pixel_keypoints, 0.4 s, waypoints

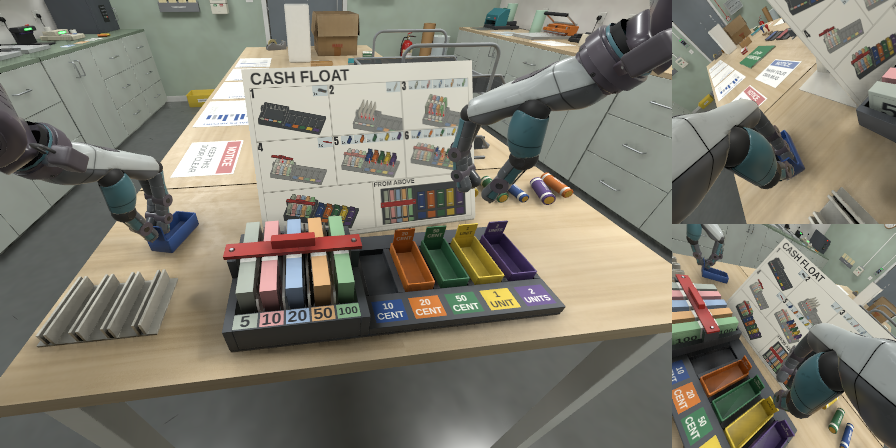R 205 -57 419, 0 78 63, -61 -50 62, 14, tips 21 41 153, 29 75 155, 6 75 154. L -304 5 489, 0 78 62, -19 61 -77, 0, tips 22 -47 153, 30 -67 155, 6 -67 155. Base. Head -7 39. Camera 369, 0 -78 -62

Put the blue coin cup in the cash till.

R673307500655447496630431503t500500499 L264352408298472422309461423t501483493i500512495m501507497 B500500500
